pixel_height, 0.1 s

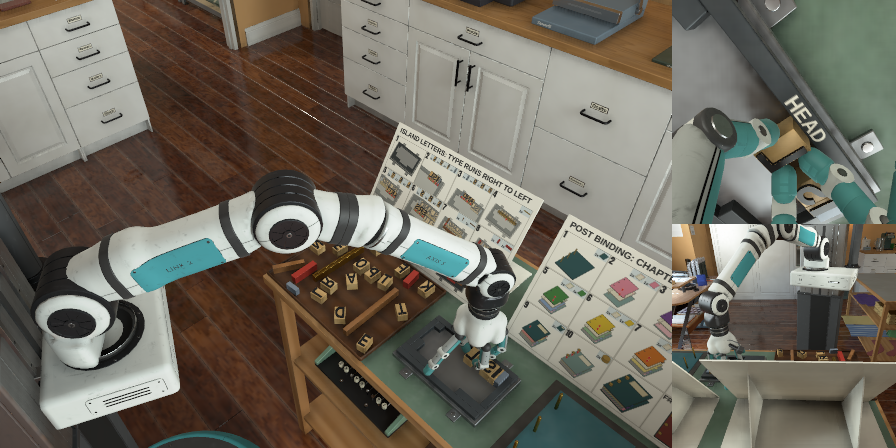R 239 1019 680, 0 100 0, 66 0 -76, 22, tips 0 -19 146, 108 -35 134, 11 15 147, -11 15 146, -105 -34 136. Base. Camera 1057, -3 68 73, 100 5 0

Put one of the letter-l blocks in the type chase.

R473353038500500500496t500503499i500500500m501498500r499498499l500500500 B500500500
